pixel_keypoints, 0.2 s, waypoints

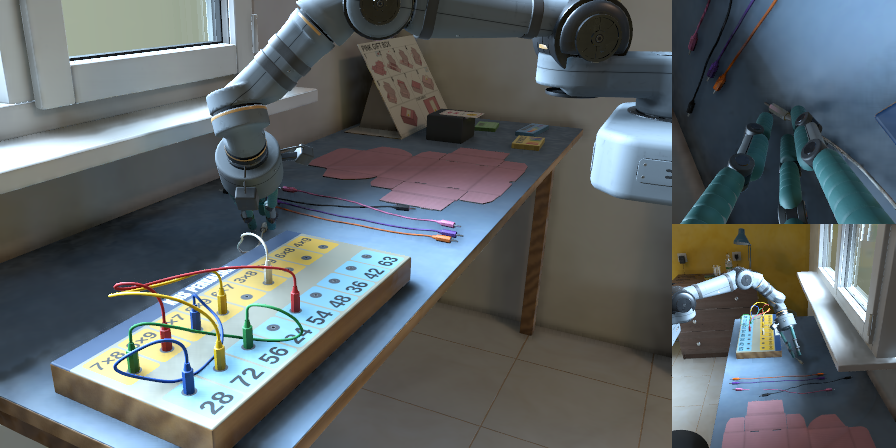R -132 -10 1152, 1 50 87, 86 44 -26, 24. Camera 430, 0 -94 -35

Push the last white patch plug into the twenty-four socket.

R419442512416488510437504511
